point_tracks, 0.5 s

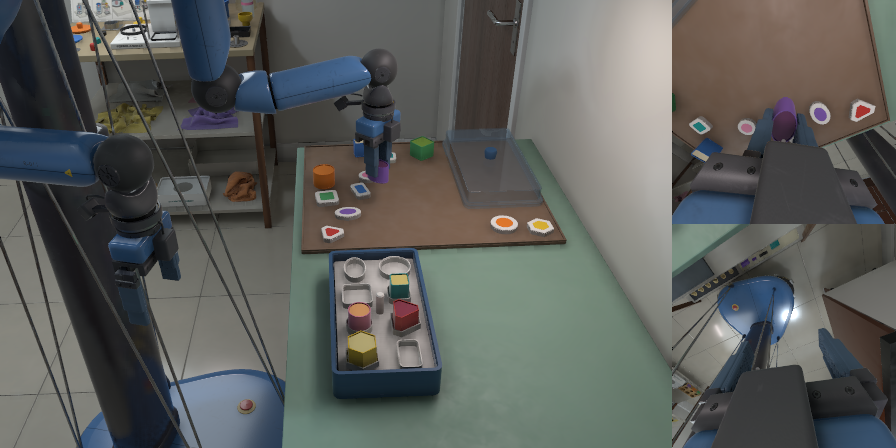R -271 105 977, 3 83 56, -23 55 -80, 94. L 91 -124 1411, 3 82 57, -65 44 -61, 32. Base. Camera 793, -3 -83 -56
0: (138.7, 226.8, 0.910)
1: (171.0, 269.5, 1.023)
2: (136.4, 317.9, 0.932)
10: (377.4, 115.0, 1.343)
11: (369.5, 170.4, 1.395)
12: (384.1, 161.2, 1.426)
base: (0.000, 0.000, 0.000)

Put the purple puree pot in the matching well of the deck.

0: (138.8, 226.7, 0.910)
1: (171.2, 269.4, 1.023)
2: (136.5, 317.8, 0.932)
10: (368.7, 139.0, 1.244)
11: (360.1, 195.4, 1.303)
12: (377.3, 189.7, 1.319)
